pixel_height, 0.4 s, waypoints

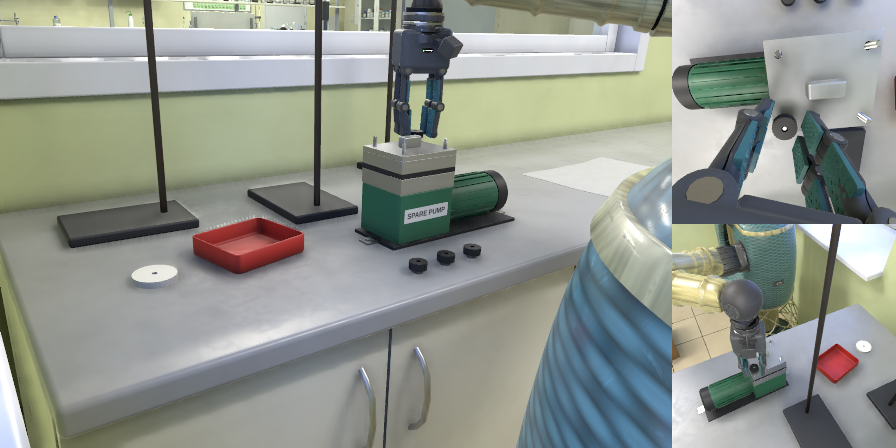R 134 148 945, -1 100 1, -98 0 -22, 32. Camera 320, 1 32 95, 100 -2 0

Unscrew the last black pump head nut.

R415116184500585501500
